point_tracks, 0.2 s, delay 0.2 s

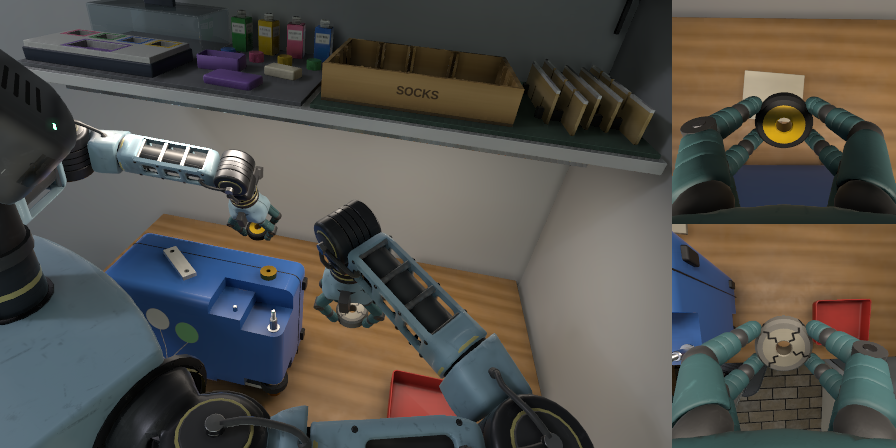R 28 146 720, 6 61 79, 98 13 -17, 40, tips 19 -28 130, 19 28 131, -19 28 131, -19 -28 131. L -183 8 989, 4 47 88, 97 18 -13, 39, tips 19 27 131, 19 -28 131, -19 -28 131, -19 28 131. Base. Camera 774, 8 -83 -56
0: (349.0, 271.7, 0.626)
1: (334.2, 305.4, 0.726)
2: (368.4, 311.2, 0.715)
3: (0.019, -0.028, 0.130)
4: (0.019, 0.028, 0.131)
5: (-0.019, 0.028, 0.131)
6: (-0.019, -0.028, 0.131)
10: (245.7, 199.7, 0.883)
11: (269.0, 228.5, 0.985)
12: (245.3, 224.0, 0.993)
13: (0.019, 0.027, 0.131)
14: (0.019, -0.028, 0.131)
15: (-0.019, -0.028, 0.131)
16: (-0.019, 0.028, 0.131)
base: (0.000, 0.000, 0.000)

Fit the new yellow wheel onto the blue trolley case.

0: (409.2, 308.5, 0.652)
1: (393.1, 339.5, 0.748)
2: (418.8, 343.5, 0.739)
3: (0.019, -0.024, 0.130)
4: (0.019, 0.020, 0.128)
5: (-0.019, 0.020, 0.129)
6: (-0.019, -0.019, 0.129)
10: (244.9, 195.0, 0.767)
11: (273.1, 222.3, 0.874)
12: (247.1, 217.4, 0.882)
13: (0.019, 0.028, 0.130)
14: (0.019, -0.026, 0.131)
15: (-0.019, -0.027, 0.131)
16: (-0.019, 0.026, 0.131)
